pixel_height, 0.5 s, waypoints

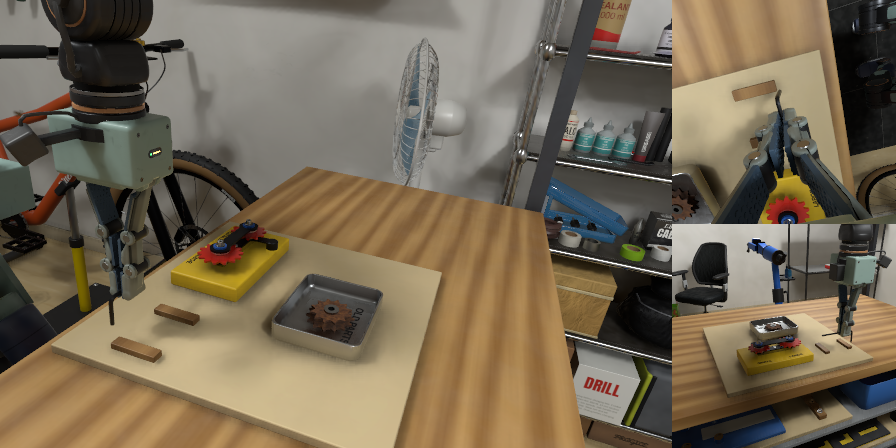R -204 291 455, 0 100 0, -95 0 31, 2. Base. Camera 372, 4 41 91, 100 -10 0

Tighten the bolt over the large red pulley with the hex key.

R164215128501446497498 B500500500
